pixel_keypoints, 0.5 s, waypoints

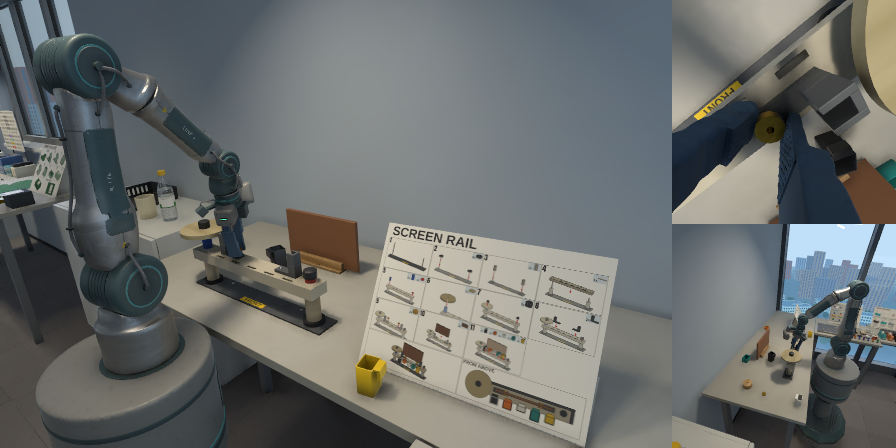R -269 64 1205, 8 86 51, 4 -51 86, 24. Base. Camera 588, -7 -94 -34

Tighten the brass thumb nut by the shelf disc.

R391476505400538506411531485 B500501500
